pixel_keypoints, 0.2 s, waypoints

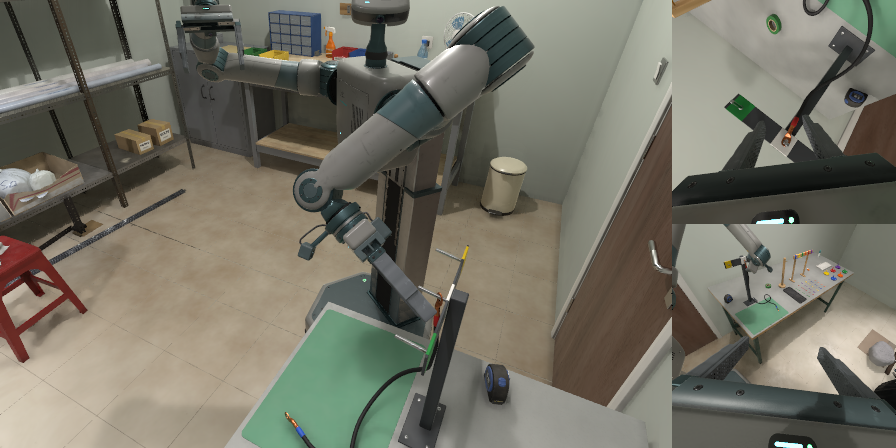R -314 -409 1015, 18 96 -22, -97 14 -20, 128. L 138 136 632, 65 75 -14, 7 12 99, 69. Camera 815, 1 -82 -57

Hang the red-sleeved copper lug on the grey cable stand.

R373203500407260500348265500 L529532503575613512583621493
